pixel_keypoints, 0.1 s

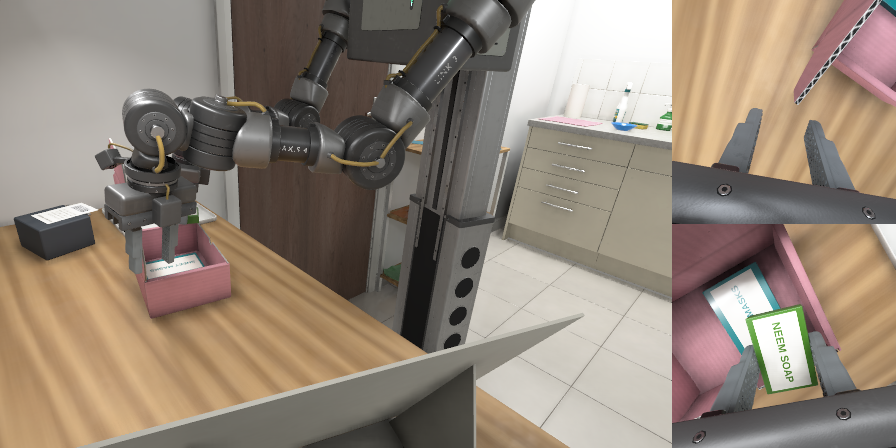R -335 -24 874, -25 89 38, -30 -44 84, 46. L -277 53 603, -20 88 42, 60 -23 77, 40. Base. Camera 468, 6 -92 -40

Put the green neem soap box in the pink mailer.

R353417441347510442345491437 L318441500 B500500500
